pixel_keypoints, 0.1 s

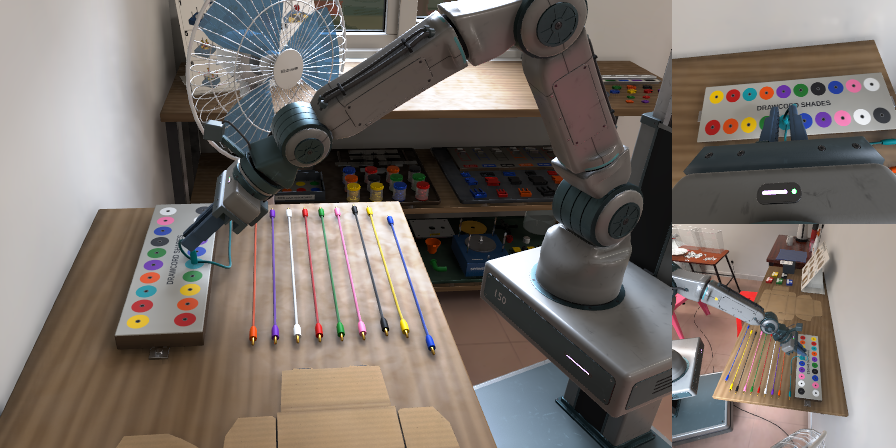R -208 19 906, -73 63 28, -10 -50 86, 14. Camera 545, 2 -87 -50

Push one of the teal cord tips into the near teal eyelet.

R413439500357525507358514494
